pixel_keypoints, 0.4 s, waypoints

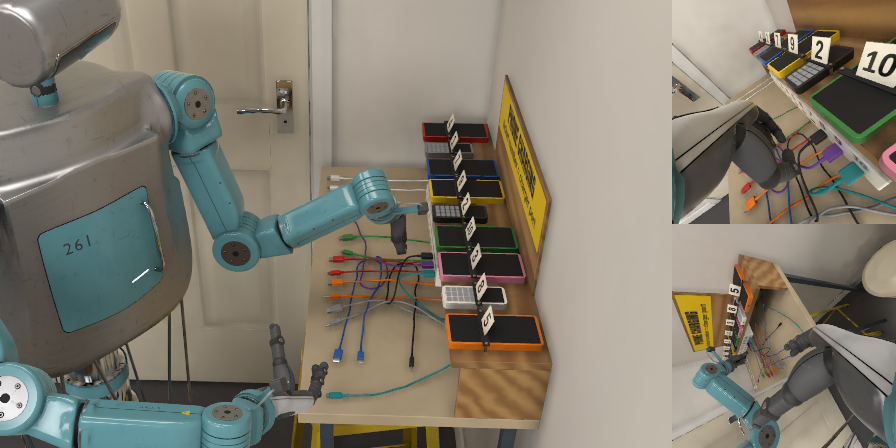R -59 199 1260, 8 -72 69, 58 60 55, 96, tips 15 -12 123, 21 106 124, 4 106 125. L 138 49 1659, 23 84 48, -10 52 -85, 5, tips 18 -32 107, 18 -61 108, 6 -43 74. Base. Camera 1072, 0 -83 -56

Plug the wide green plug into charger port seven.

R453788500t500500500 L538454498554530500554523496t500500500i500500500m500500500 B500500500
